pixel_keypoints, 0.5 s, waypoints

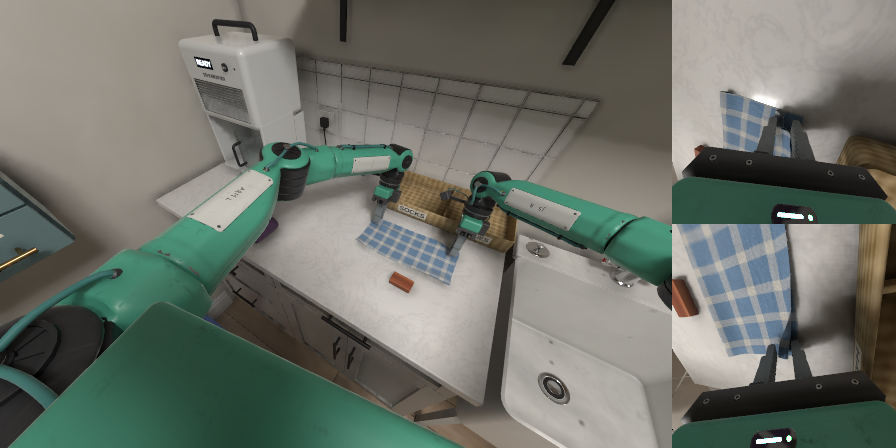R 359 78 691, -19 85 49, 52 -34 79, 22. L 146 -21 790, -18 86 48, 52 -33 79, 22. Base. Head 22 46. Camera 577, 0 -69 -72

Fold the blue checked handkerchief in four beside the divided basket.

R641468449618525474624511485 L552426447547469479540479469 B500500500 E499500
